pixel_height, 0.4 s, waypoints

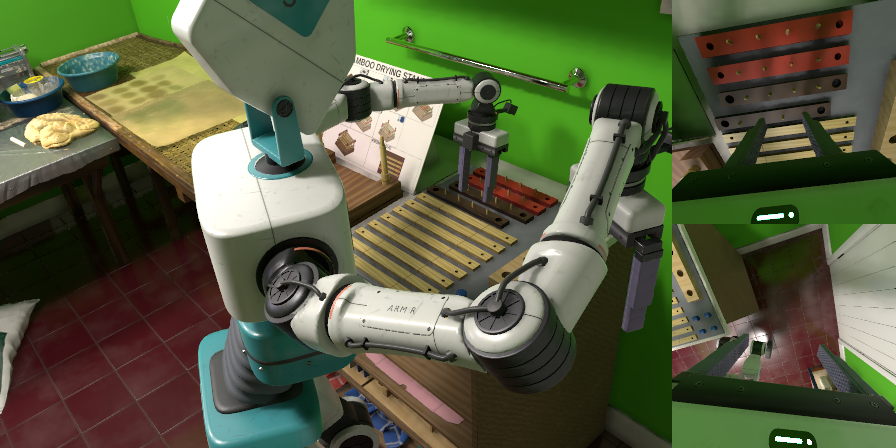R 284 604 670, 0 100 0, 24 0 -97, 128. L 232 857 1342, -11 99 -9, 61 0 -79, 67. Base. Camera 923, -7 56 83, 99 13 0

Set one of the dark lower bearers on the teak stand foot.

R600287319 L465188064500500500500 B500500500
